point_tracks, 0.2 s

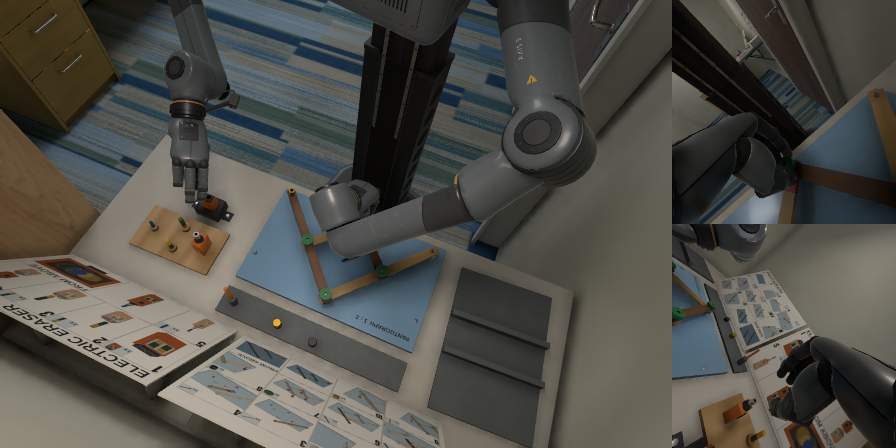R -277 -67 830, -21 80 56, 25 60 -76, 30, tips 17 23 123, 26 70 124, 6 70 124, -13 40 67. L 58 -14 935, -2 47 88, -49 77 -41, 15, tips 17 -30 124, 25 -62 124, 6 -61 125, -14 -43 56. Base. Camera 1696, 3 -47 -88
0: (196.3, 133.5, 0.762)
1: (195.1, 182.6, 0.849)
2: (195.1, 196.2, 0.811)
3: (0.017, 0.023, 0.123)
4: (0.026, 0.070, 0.124)
5: (0.006, 0.070, 0.124)
6: (-0.013, 0.040, 0.067)
10: (365.5, 187.6, 0.829)
11: (357.2, 222.6, 0.928)
12: (364.6, 210.7, 0.942)
13: (0.017, -0.030, 0.124)
14: (0.025, -0.062, 0.124)
15: (0.006, -0.061, 0.125)
16: (-0.014, -0.043, 0.056)
base: (0.000, 0.000, 0.000)

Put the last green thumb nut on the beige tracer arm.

0: (196.1, 133.5, 0.762)
1: (195.0, 182.5, 0.849)
2: (194.9, 196.2, 0.811)
5: (0.006, 0.071, 0.124)
10: (365.0, 187.5, 0.830)
11: (358.2, 220.6, 0.931)
12: (362.6, 213.1, 0.940)
13: (0.018, -0.030, 0.124)
14: (0.025, -0.063, 0.124)
15: (0.006, -0.061, 0.126)
16: (-0.013, -0.043, 0.056)
